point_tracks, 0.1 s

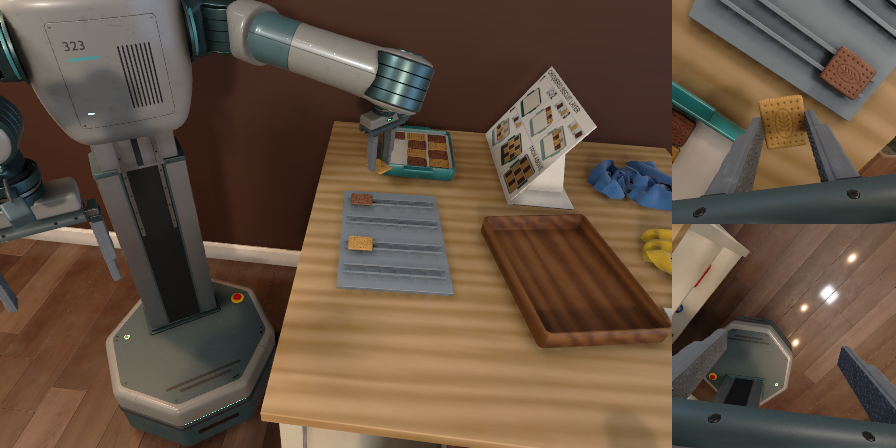R -407 92 665, -3 77 64, -88 28 -38, 128. L 125 -176 1281, -1 74 67, -79 40 -46, 47. Base. Camera 774, 3 -77 -64
0: (31.1, 222.9, 0.587)
1: (116.5, 268.5, 0.692)
2: (6.3, 301.2, 0.637)
10: (381.6, 125.2, 1.201)
11: (369.4, 166.2, 1.266)
12: (386.7, 158.2, 1.297)
base: (0.000, 0.000, 0.000)

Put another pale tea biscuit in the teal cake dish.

0: (31.2, 222.9, 0.588)
1: (116.5, 268.6, 0.693)
2: (6.3, 301.3, 0.637)
10: (387.5, 115.4, 1.248)
11: (377.8, 155.9, 1.312)
12: (390.0, 146.5, 1.348)
